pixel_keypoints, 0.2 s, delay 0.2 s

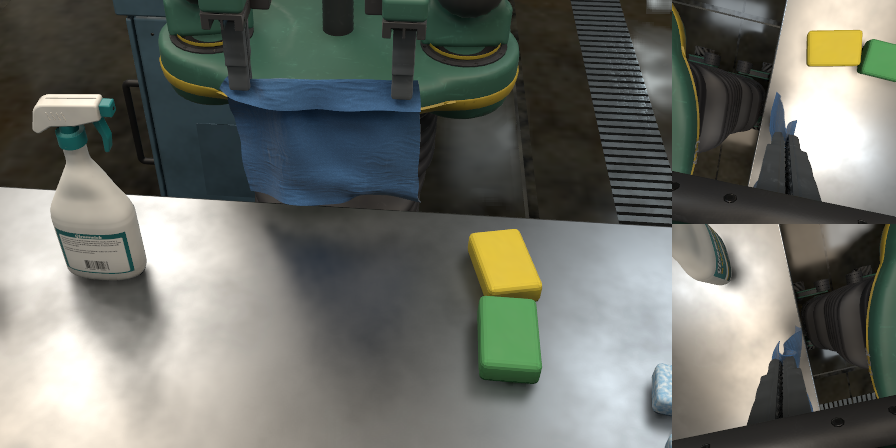R -116 -178 1009, 1 72 69, 11 -69 72, 3. L 79 -165 993, 1 72 69, -11 69 -72, 3. Base. Camera 786, -1 -73 -68

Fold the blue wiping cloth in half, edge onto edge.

R406132560414254562418236562 L571138561566267563567248563 B500500500
